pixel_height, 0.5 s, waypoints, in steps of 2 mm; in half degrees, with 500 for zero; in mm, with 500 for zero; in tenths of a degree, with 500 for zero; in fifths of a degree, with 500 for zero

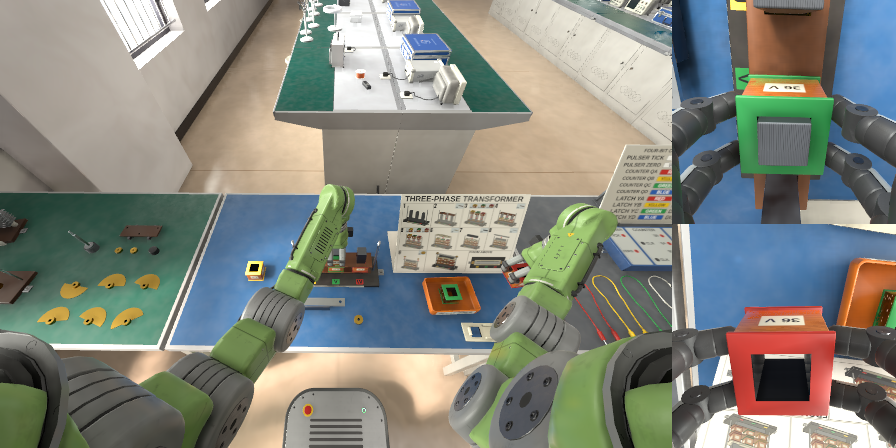R 549 690 341, 1 100 1, -99 1 -15, 45, tips 18 -31 133, 18 30 131, -18 29 130, -18 -31 131. L 0 720 437, 0 100 0, 1 0 100, 49, tips 18 32 146, 18 -33 147, -18 -33 147, -18 32 147. Base. Head 0 52. Camera 1676, 0 79 61, 100 0 0

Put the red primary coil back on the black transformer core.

R501254534499470501485t500513496i500481492m500483494r500520492 L329249489500500500525t500513500i500488500m500488500r500513500 B500500500
